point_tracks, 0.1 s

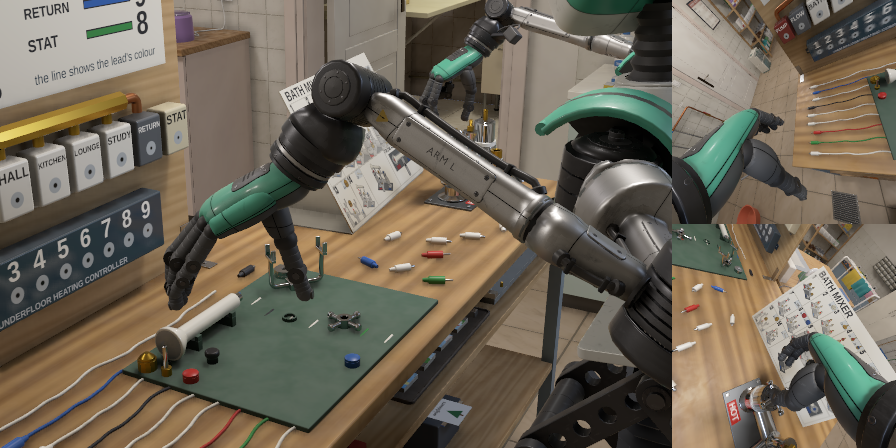R 228 -216 1804, 1 93 37, -97 9 -20, 44, tips 15 17 124, 24 77 125, 7 76 125, -10 40 66, -22 39 59. L -89 62 872, 0 93 37, 100 1 -1, 96, tips 15 12 123, 21 -106 124, 4 -106 125, -13 -107 122, -28 -104 102. Base. Camera 648, 0 -93 -36
0: (451.5, 54.4, 1.760)
1: (464.6, 113.4, 1.811)
2: (433.9, 115.6, 1.798)
3: (0.015, 0.017, 0.124)
4: (0.024, 0.077, 0.125)
5: (0.007, 0.076, 0.125)
6: (-0.010, 0.040, 0.066)
7: (-0.022, 0.039, 0.059)
10: (237.6, 169.1, 0.828)
11: (302.3, 288.2, 0.872)
12: (182.1, 287.1, 0.873)
13: (0.015, 0.012, 0.123)
14: (0.021, -0.106, 0.124)
15: (0.004, -0.106, 0.125)
16: (-0.013, -0.107, 0.122)
17: (-0.028, -0.104, 0.102)
base: (0.000, 0.000, 0.000)

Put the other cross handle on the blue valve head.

0: (444.7, 58.5, 1.713)
1: (458.3, 119.1, 1.764)
2: (426.6, 121.2, 1.751)
7: (-0.021, 0.039, 0.059)
10: (237.5, 169.3, 0.828)
11: (302.2, 288.4, 0.871)
12: (181.9, 287.3, 0.873)
